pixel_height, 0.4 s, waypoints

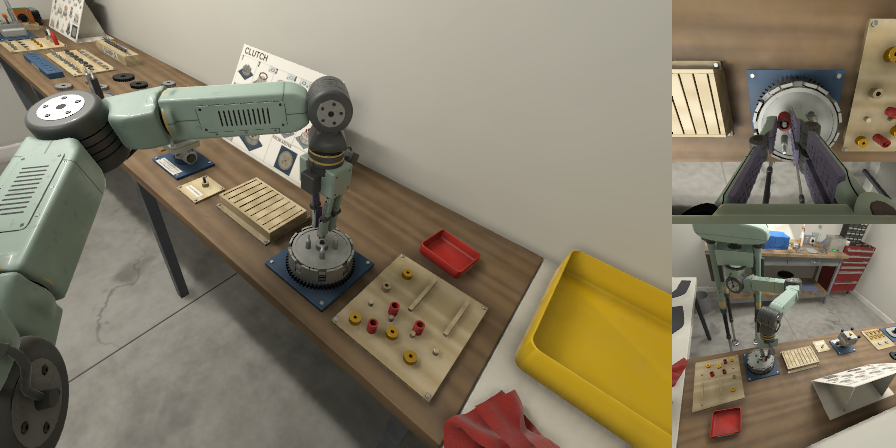R 8 444 506, 1 100 1, 75 0 -67, 16. Base. Camera 547, 5 66 75, 100 -8 0

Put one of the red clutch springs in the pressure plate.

R321224095500501501515
